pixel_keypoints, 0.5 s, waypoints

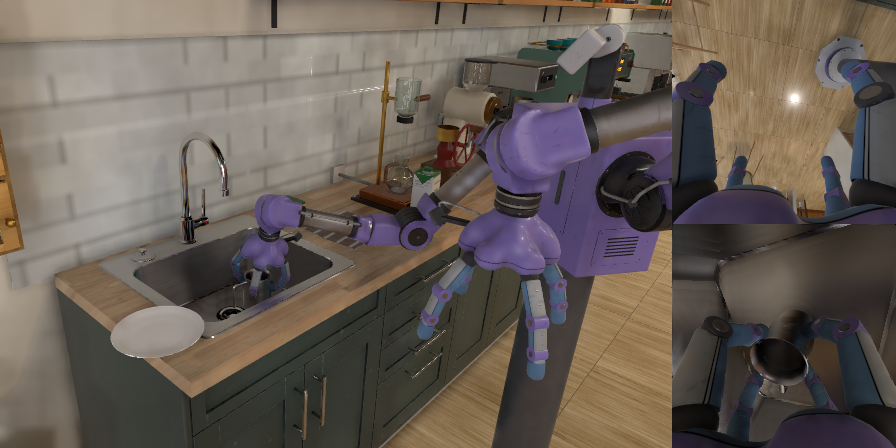R -230 170 1596, -25 77 59, -14 58 -81, 67, tips 0 -43 178, 44 0 178, 0 45 178, -44 0 178. L 237 146 812, -5 92 39, -24 -39 89, 195, tips 0 110 179, 110 0 179, 0 -110 179, -110 0 179. Camera 904, 5 -92 -40

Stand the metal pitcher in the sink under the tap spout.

R401542491402574489392597497t500519492i470500486m500470487r530500487 L670536500624590500696710500
